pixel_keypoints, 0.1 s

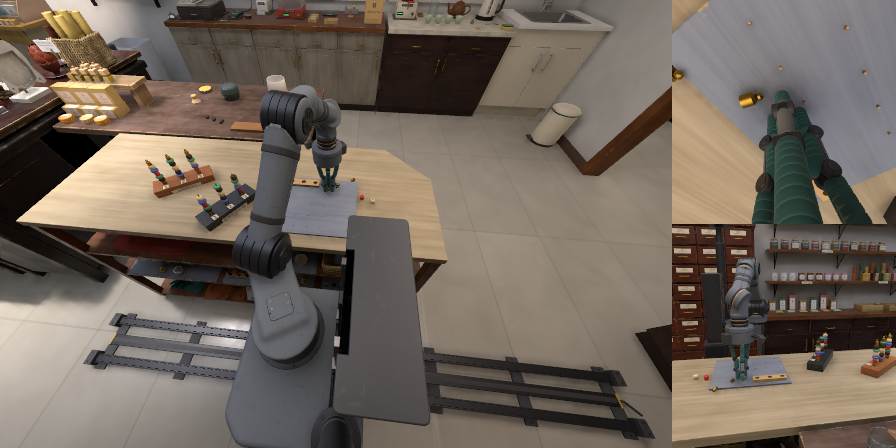R -29 -146 900, 0 58 81, 5 81 -58, 17. Camera 661, 0 -59 -81

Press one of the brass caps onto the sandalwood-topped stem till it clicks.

R491409500492442496492447504
